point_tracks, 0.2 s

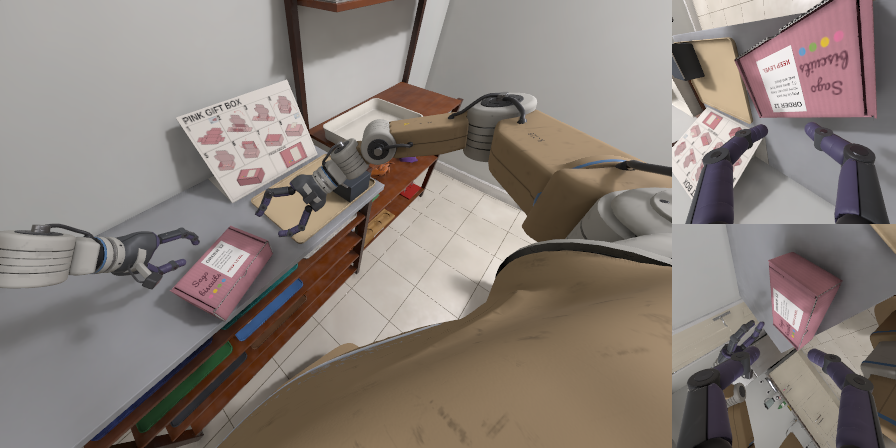R -153 -4 539, -79 59 19, 61 67 43, 56, tips 0 -36 146, 0 36 147. L -350 64 526, 22 8 97, -57 82 6, 43, tips 0 33 147, 0 -27 147. Base. Head -32 52. Camera 599, 0 -62 -79
0: (309.7, 190.6, 0.516)
1: (259.8, 210.4, 0.523)
2: (282.7, 231.5, 0.556)
3: (0.000, -0.036, 0.146)
4: (0.000, 0.036, 0.147)
10: (129.5, 252.8, 0.410)
11: (179.1, 261.2, 0.528)
12: (193.2, 239.5, 0.525)
13: (0.000, 0.033, 0.147)
14: (0.000, -0.027, 0.147)
base: (0.000, 0.000, 0.000)
head: (-0.551, 0.901)

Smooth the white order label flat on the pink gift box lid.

0: (309.5, 190.6, 0.516)
1: (259.6, 210.4, 0.523)
2: (282.7, 231.6, 0.556)
3: (0.000, -0.037, 0.146)
10: (92.1, 254.4, 0.383)
11: (151.6, 265.5, 0.502)
12: (169.5, 237.8, 0.498)
13: (0.000, 0.037, 0.146)
14: (0.000, -0.036, 0.146)
head: (-0.550, 0.901)
